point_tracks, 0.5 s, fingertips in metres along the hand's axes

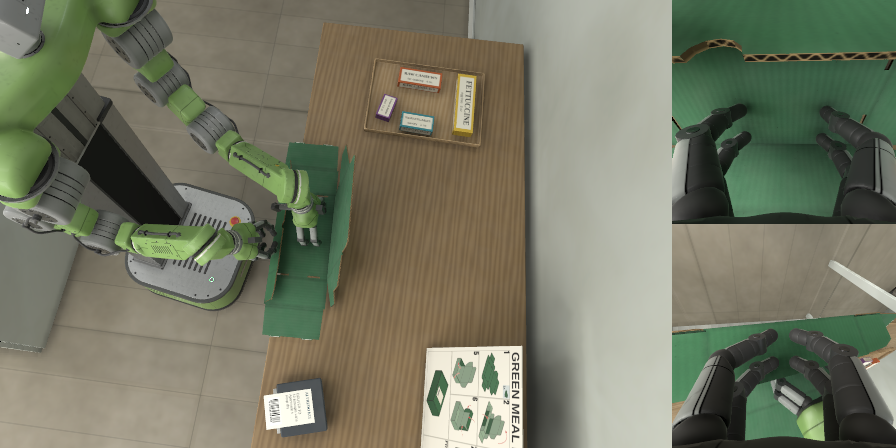R -185 42 1291, 43 -2 90, -10 -99 3, 12, tips 19 -14 147, 18 14 146, -18 14 147, -18 -14 146. L -60 4 1346, 17 37 91, 14 -93 35, 81, tips 18 48 147, 18 -50 147, -18 -48 147, -18 48 147. Base. Camera 2089, 1 -34 -94
0: (239.7, 240.6, 1.182)
1: (267.3, 244.4, 1.290)
2: (266.1, 232.6, 1.291)
3 thumb: (0.019, -0.014, 0.147)
4 index: (0.018, 0.014, 0.146)
5 middle: (-0.018, 0.014, 0.147)
6 ring: (-0.018, -0.014, 0.146)
10: (304.2, 207.6, 1.236)
11: (316.5, 208.1, 1.363)
12: (311.1, 241.3, 1.328)
13 thumb: (0.018, 0.048, 0.147)
14 index: (0.018, -0.050, 0.147)
15 middle: (-0.018, -0.048, 0.147)
16 ring: (-0.018, 0.048, 0.147)
base: (0.000, 0.000, 0.000)

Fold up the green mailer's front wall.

0: (254.5, 249.0, 1.193)
1: (275.9, 248.0, 1.308)
2: (274.6, 236.3, 1.305)
4 index: (0.018, 0.014, 0.147)
6 ring: (-0.018, -0.019, 0.149)
10: (303.9, 209.2, 1.249)
11: (315.9, 208.3, 1.377)
12: (310.4, 242.3, 1.343)
13 thumb: (0.019, 0.049, 0.147)
14 index: (0.018, -0.052, 0.148)
